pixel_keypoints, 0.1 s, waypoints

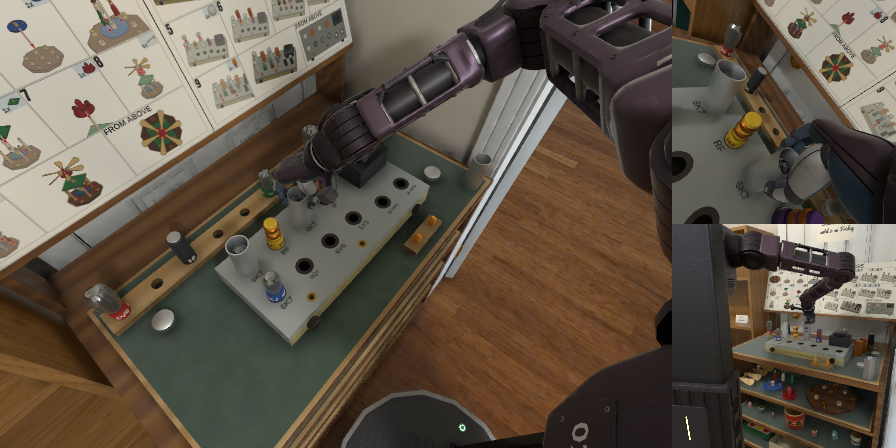R -69 -43 625, 3 54 84, -94 -28 21, 32, tips 13 16 104, 20 60 105, 5 60 105, -9 35 47, -18 35 43. Base. Camera 614, -1 -56 -83

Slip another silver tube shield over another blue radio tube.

R452393500476470499447457502t500495500i500505500m500505500r501499500l501499501 B500500500
